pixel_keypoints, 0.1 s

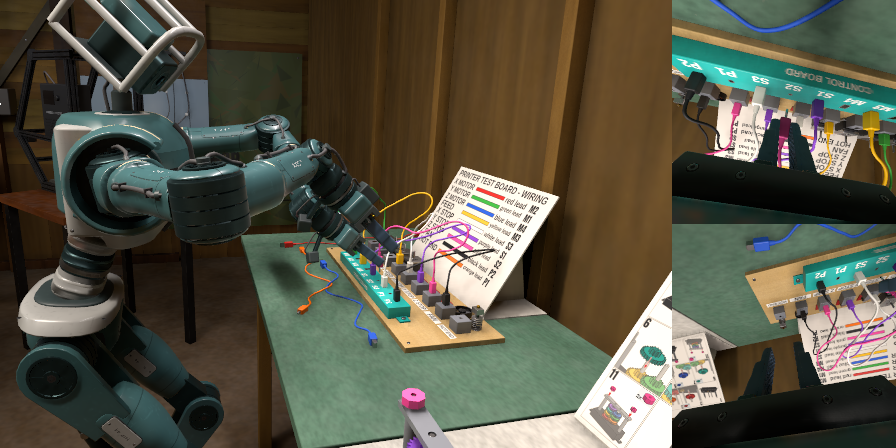R 93 33 942, 66 66 36, -26 -25 93, 26. L 92 80 1183, 74 57 35, -24 -26 93, 13. Base. Camera 467, 3 -97 -25

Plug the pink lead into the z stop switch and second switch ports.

L500508500538549495540554506
